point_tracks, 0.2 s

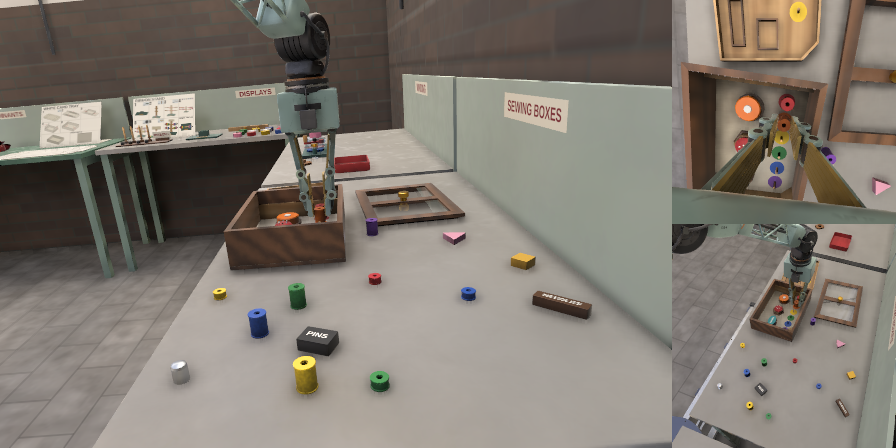R -37 -44 1015, 8 95 31, 100 -8 -3, 23. Base. Camera 328, -9 -95 -31
0: (312.4, 148.3, 0.978)
1: (308.0, 203.8, 1.016)
2: (327.8, 202.3, 1.014)
base: (0.000, 0.000, 0.000)

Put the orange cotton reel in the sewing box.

0: (312.7, 150.5, 0.979)
1: (310.3, 205.7, 1.016)
2: (326.1, 204.5, 1.015)
